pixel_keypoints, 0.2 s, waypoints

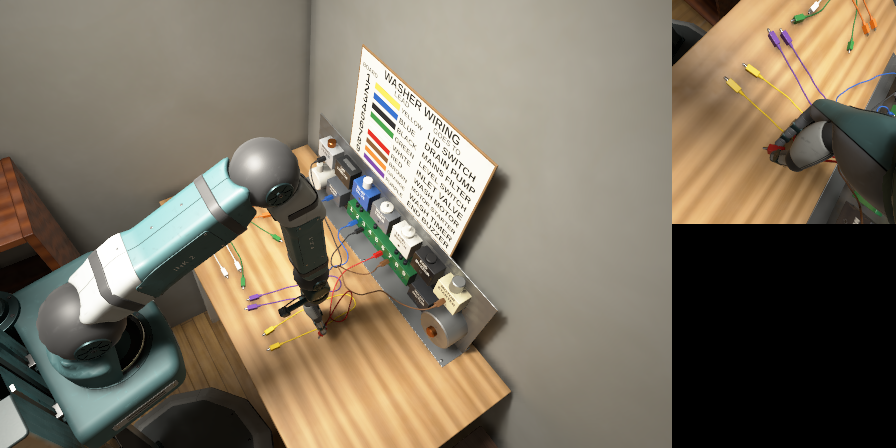R -38 257 1118, 31 87 38, -33 -27 91, 0, tips 15 35 124, 17 56 126, 7 44 63. Base. Camera 1134, 7 -59 -80

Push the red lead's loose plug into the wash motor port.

R481623496501684494496677499t503517494i502484493m500500500
